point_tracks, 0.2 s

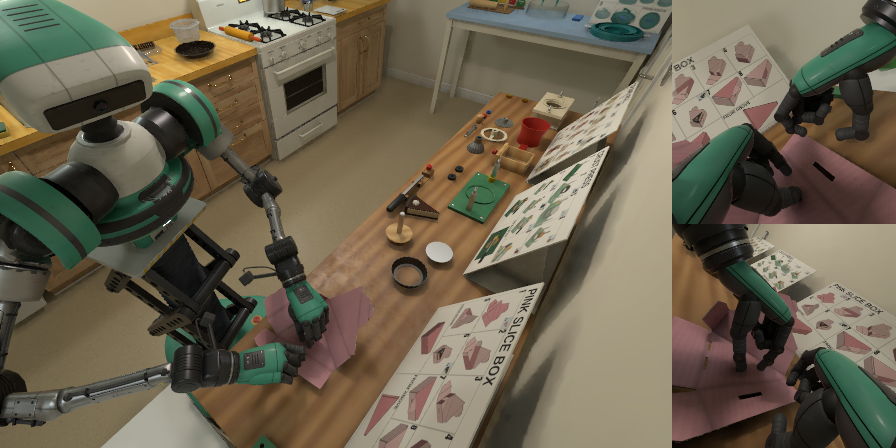R -103 315 734, 39 56 73, 89 -43 -15, 22, tips 17 21 106, 17 72 107, 6 43 75, -9 40 66, -21 39 60. L -68 275 780, 7 91 41, -58 -30 76, 8, tips 17 -27 126, 16 -57 125, 6 -44 74, -10 -40 66, -22 -39 59. Base. Camera 1658, -2 -69 -72
0: (258.5, 349.6, 0.646)
1: (280.7, 368.2, 0.737)
2: (297.0, 361.3, 0.731)
3: (0.017, 0.021, 0.106)
4: (0.017, 0.072, 0.107)
5: (0.006, 0.043, 0.075)
6: (-0.009, 0.040, 0.066)
7: (-0.021, 0.039, 0.060)
10: (300.5, 297.9, 0.731)
11: (303.0, 336.3, 0.791)
12: (309.1, 343.0, 0.769)
13: (0.017, -0.027, 0.126)
14: (0.016, -0.057, 0.125)
15: (0.006, -0.044, 0.074)
16: (-0.010, -0.040, 0.066)
17: (-0.022, -0.039, 0.059)
base: (0.000, 0.000, 0.000)

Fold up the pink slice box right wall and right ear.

0: (264.9, 350.2, 0.658)
1: (280.9, 370.1, 0.749)
2: (297.7, 364.0, 0.746)
3: (0.017, 0.021, 0.107)
7: (-0.021, 0.040, 0.060)
10: (308.6, 288.7, 0.745)
11: (308.6, 325.4, 0.810)
12: (316.6, 334.6, 0.780)
13: (0.016, -0.017, 0.127)
15: (0.007, -0.043, 0.074)
17: (-0.021, -0.039, 0.060)
